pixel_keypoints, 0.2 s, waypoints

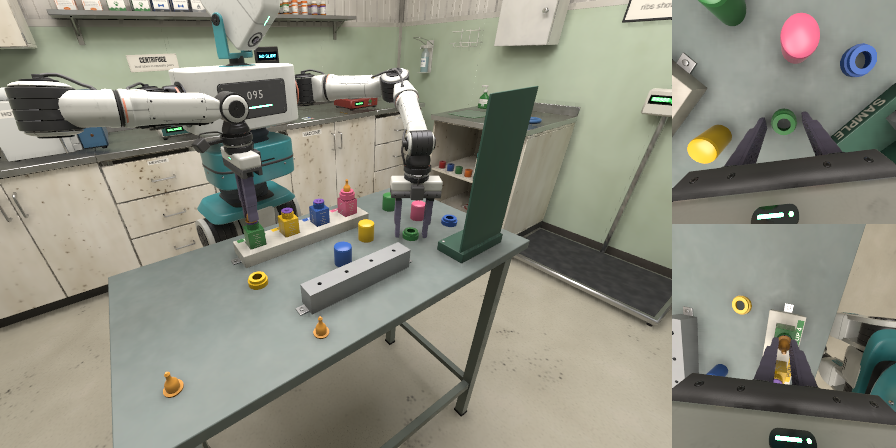R -217 -25 798, 3 87 49, -59 -38 71, 21. L 216 24 905, 3 87 49, 100 1 -9, 66. Base. Camera 485, -3 -87 -49

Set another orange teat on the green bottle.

R406418502418488505412482498 L577455500588512499558512499 B500500500
